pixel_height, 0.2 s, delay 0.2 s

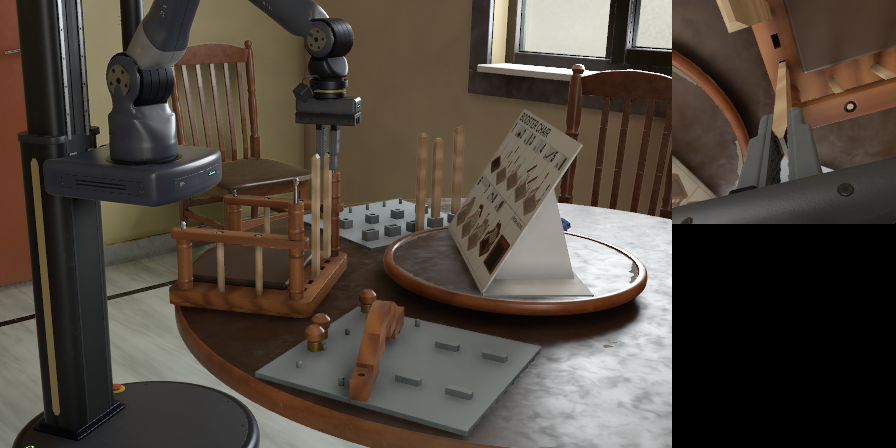R -13 315 1538, 0 100 0, -97 0 25, 9. Base. Camera 535, 0 27 96, 100 -1 0

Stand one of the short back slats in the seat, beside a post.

R327169207500500500491 B500500500
